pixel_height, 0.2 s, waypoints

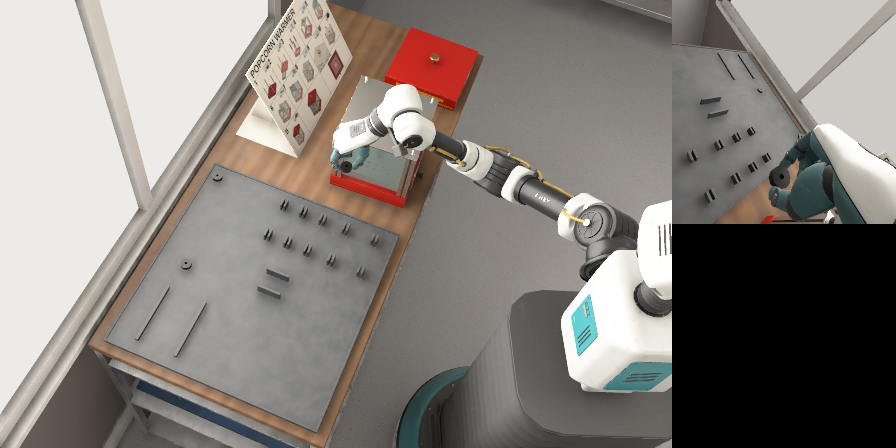R 132 1335 961, -1 100 0, -99 -1 -11, 12, tips 15 29 125, 15 67 125, 7 44 65, -10 43 57, -21 41 52. Base. Camera 1583, 7 86 51, 100 -8 0

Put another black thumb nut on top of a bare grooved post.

R351140263501520501488t501507499i501493499m500500500r500500500l500500500 B500500500
